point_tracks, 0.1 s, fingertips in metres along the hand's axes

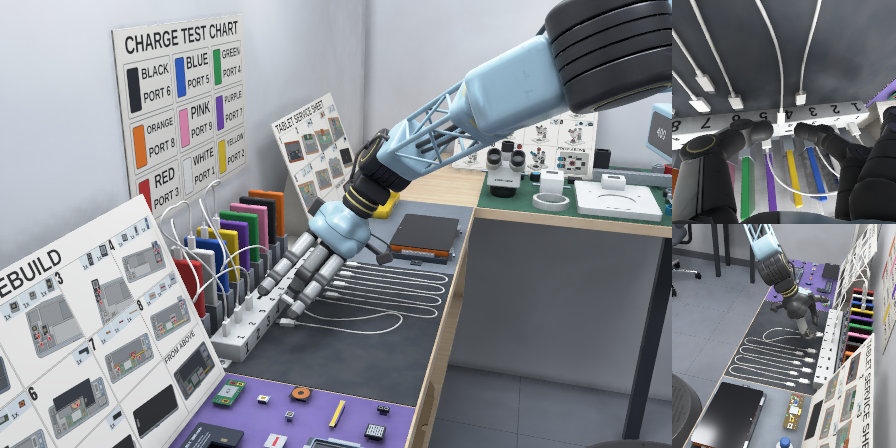R -65 111 1147, -56 78 28, -25 16 -95, 25, tips 0 -25 159, 30 124 157, 0 23 161, -30 124 157. Base. Camera 574, 1 -93 -36
0: (336.4, 233.2, 1.114)
1: (302.1, 282.5, 1.168)
2: (294.4, 288.8, 1.126)
3 thumb: (0.000, -0.025, 0.159)
4 index: (0.030, 0.124, 0.157)
5 middle: (0.000, 0.023, 0.161)
6 ring: (-0.030, 0.124, 0.157)
base: (0.000, 0.000, 0.000)

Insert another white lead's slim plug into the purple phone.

0: (336.4, 233.2, 1.114)
1: (307.8, 277.8, 1.202)
2: (287.8, 294.3, 1.092)
3 thumb: (0.000, -0.071, 0.180)
4 index: (0.030, 0.125, 0.157)
5 middle: (0.000, 0.072, 0.181)
